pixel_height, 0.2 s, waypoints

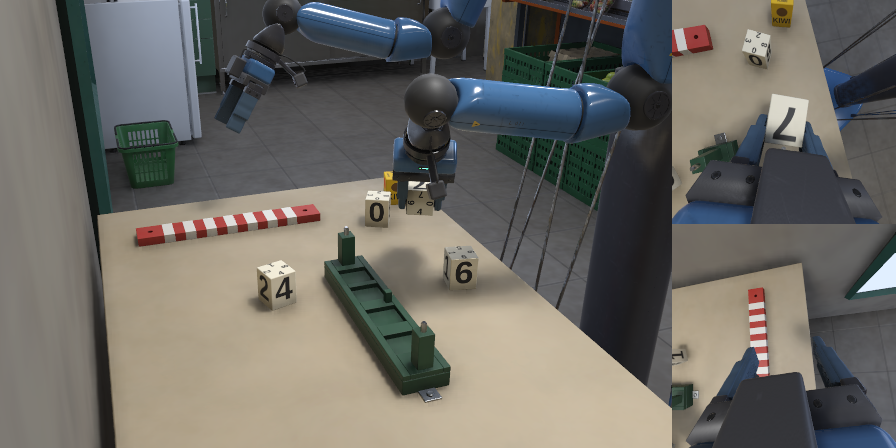R -208 401 1336, -47 84 -27, -39 8 92, 78. L 135 466 1097, 2 87 49, 100 3 -9, 47. Base. Camera 579, 0 42 91, 100 1 0

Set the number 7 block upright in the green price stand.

R228120178500500500500 L417181146498506511485 B500500500
